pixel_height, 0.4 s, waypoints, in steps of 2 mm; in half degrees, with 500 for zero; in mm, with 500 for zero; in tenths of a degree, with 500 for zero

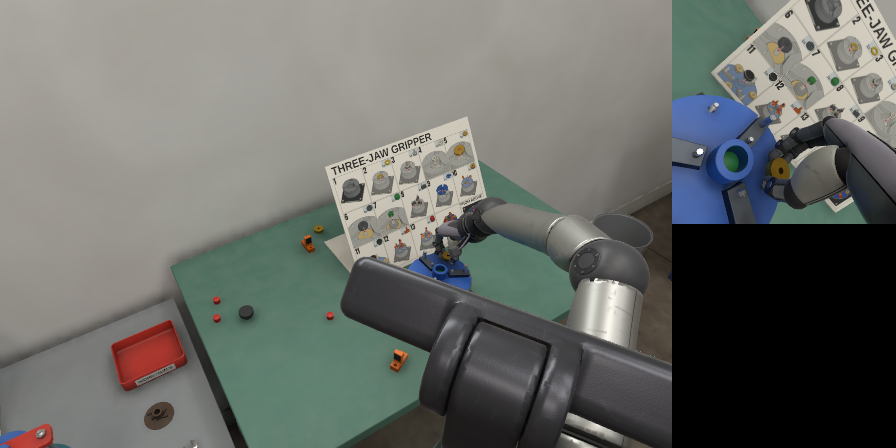R 206 760 779, 1 100 -1, -48 2 87, 17, tips 11 23 104, 20 50 105, 5 56 105, -8 34 53. Base. Camera 1721, -3 64 77, 100 5 0

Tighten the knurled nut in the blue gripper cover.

R447255481502614500484t504515496i499494498m500490497r500500497 B500500500
